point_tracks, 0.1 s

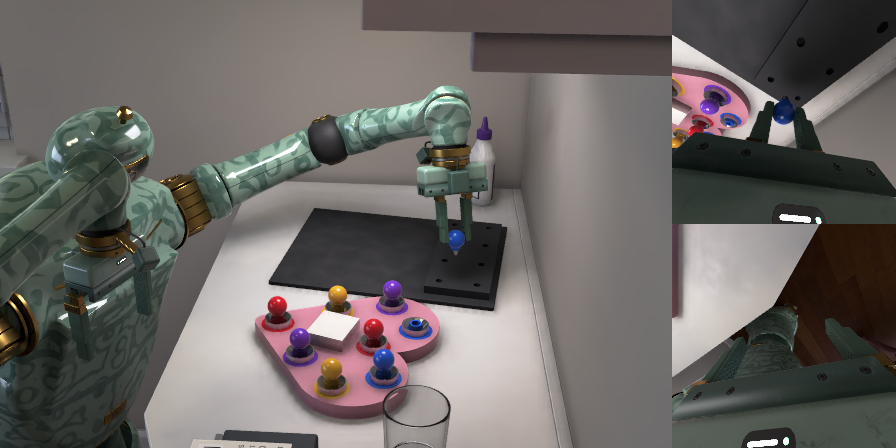R -293 137 1192, 0 90 44, -46 40 -80, 110. L 206 18 1543, 8 98 17, 98 -11 18, 29. Base. Camera 808, -1 -90 -44
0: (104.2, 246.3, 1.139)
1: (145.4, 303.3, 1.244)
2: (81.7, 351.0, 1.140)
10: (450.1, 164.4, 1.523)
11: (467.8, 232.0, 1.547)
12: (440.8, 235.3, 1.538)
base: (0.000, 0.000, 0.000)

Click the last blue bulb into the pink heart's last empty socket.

0: (104.1, 246.3, 1.139)
1: (145.4, 303.3, 1.244)
2: (81.7, 351.1, 1.140)
10: (442.9, 176.1, 1.480)
11: (455.3, 247.0, 1.499)
12: (433.2, 248.0, 1.497)
